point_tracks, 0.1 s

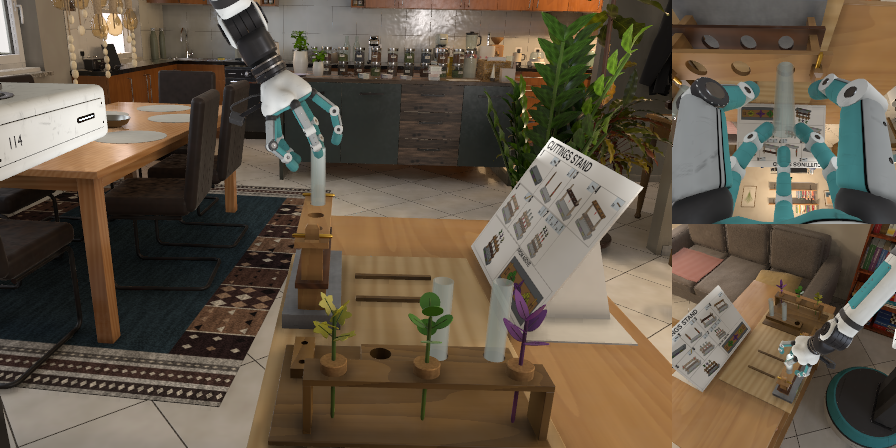R -39 -140 1060, 49 83 26, 71 -55 43, 61, tips 0 -55 147, 52 -17 147, 13 15 149, -24 33 146, -18 -8 149. Base. Camera 475, 2 -95 -32
0: (280.6, 89.9, 1.028)
1: (297.7, 158.8, 1.042)
2: (329.5, 137.0, 1.077)
3: (0.000, -0.055, 0.147)
4: (0.052, -0.017, 0.147)
5: (0.013, 0.015, 0.149)
6: (-0.024, 0.033, 0.146)
7: (-0.018, -0.008, 0.149)
base: (0.000, 0.000, 0.000)

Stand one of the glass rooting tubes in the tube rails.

0: (280.9, 106.3, 1.038)
1: (300.9, 172.2, 1.056)
2: (326.7, 154.0, 1.084)
4: (0.052, -0.017, 0.146)
5: (0.003, 0.006, 0.142)
7: (-0.006, -0.001, 0.142)
